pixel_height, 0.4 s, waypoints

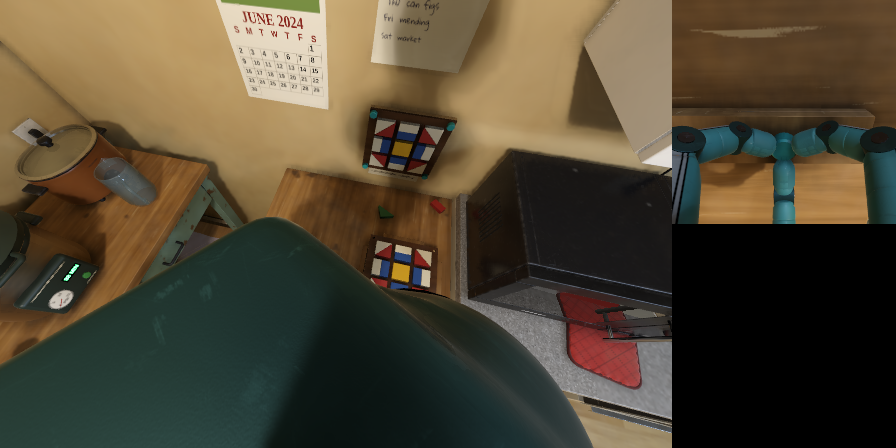R -130 823 257, 0 100 0, -71 0 -71, 16, tips 0 -16 136, 14 8 136, -14 8 136. Base. Head 54 62. Camera 846, 0 89 46, 100 0 0

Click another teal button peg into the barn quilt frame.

R299264039499500500485t500502499i495497497m505497497 B500500500
